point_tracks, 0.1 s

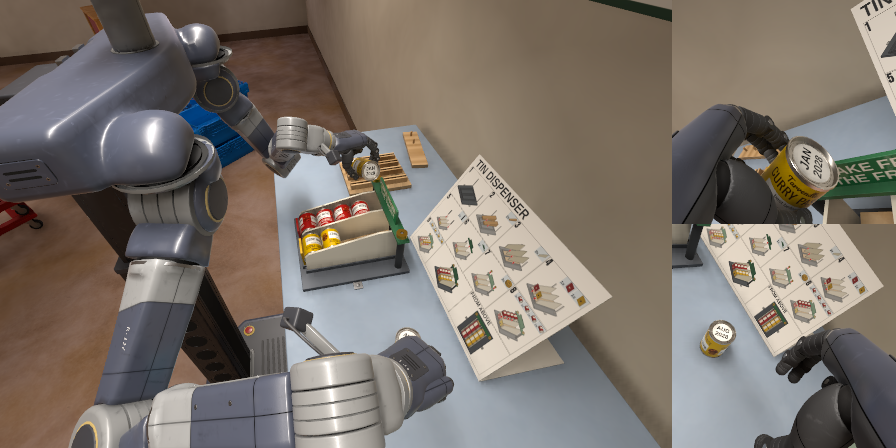R 86 225 451, 4 72 70, 76 -47 44, 58, tips 15 10 124, 23 83 125, 7 83 125, -10 40 66, -21 40 60. L 77 -151 865, 39 52 76, -74 67 -8, 47, tips 15 -12 124, 24 -75 125, 6 -75 125, -10 -42 56, -22 -42 51. Base. Camera 720, -5 -72 -69
0: (406.8, 346.4, 0.368)
1: (377.2, 406.4, 0.434)
2: (415.8, 367.1, 0.468)
3: (0.015, 0.010, 0.124)
4: (0.023, 0.083, 0.125)
5: (0.007, 0.083, 0.125)
6: (-0.010, 0.040, 0.066)
7: (-0.021, 0.040, 0.060)
10: (347.8, 132.6, 0.773)
11: (354.7, 174.2, 0.862)
12: (373.3, 157.5, 0.867)
13: (0.015, -0.012, 0.124)
14: (0.024, -0.075, 0.125)
15: (0.006, -0.075, 0.125)
16: (-0.010, -0.042, 0.056)
17: (-0.022, -0.042, 0.051)
base: (0.000, 0.000, 0.000)

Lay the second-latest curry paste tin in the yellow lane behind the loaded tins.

0: (406.9, 346.2, 0.368)
1: (377.1, 406.3, 0.434)
2: (415.9, 366.8, 0.469)
10: (348.0, 135.7, 0.749)
11: (355.2, 175.7, 0.842)
12: (371.0, 163.0, 0.845)
13: (0.017, -0.036, 0.121)
14: (0.023, -0.062, 0.123)
15: (0.005, -0.064, 0.122)
